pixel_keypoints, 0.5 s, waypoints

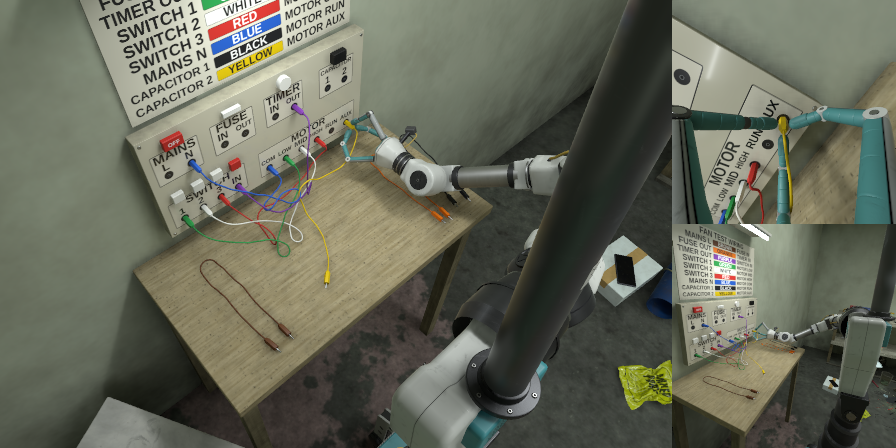R 29 -277 1375, -66 -58 48, 1 63 78, 19, tips 0 -16 167, 13 7 167, -14 7 167. Base. Camera 1036, 1 -60 -80

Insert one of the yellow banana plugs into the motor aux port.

R551384473521340477521365485t500493501i506504500m493505500 B500500500
